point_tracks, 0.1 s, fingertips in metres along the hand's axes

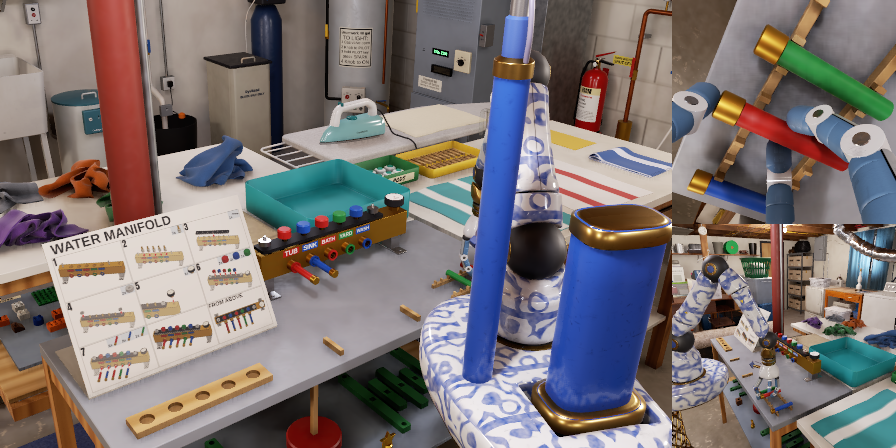R 349 111 1744, -2 91 42, -61 -34 72, 38, tips 0 -54 147, 13 3 149, -13 3 149. Base. Camera 856, 2 -91 -41
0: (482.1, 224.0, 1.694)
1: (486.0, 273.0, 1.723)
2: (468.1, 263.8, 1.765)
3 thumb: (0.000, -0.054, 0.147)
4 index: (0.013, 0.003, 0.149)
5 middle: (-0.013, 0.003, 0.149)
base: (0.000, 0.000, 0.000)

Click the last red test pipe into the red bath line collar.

0: (470.9, 217.3, 1.682)
1: (472.9, 265.7, 1.716)
2: (459.5, 258.9, 1.748)
3 thumb: (0.000, -0.053, 0.147)
4 index: (-0.003, 0.001, 0.142)
5 middle: (0.003, 0.000, 0.142)
